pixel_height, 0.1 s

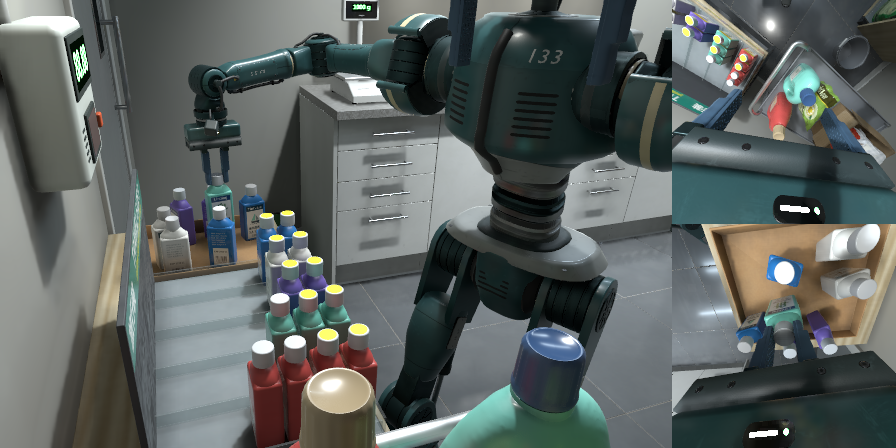R -259 387 1064, 1 100 0, -90 0 -44, 26. L 151 49 423, 0 100 0, 67 0 -74, 110. Base. Camera 529, 1 42 91, 100 -1 0

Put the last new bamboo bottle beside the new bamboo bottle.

R213154195500486500491 L524057479
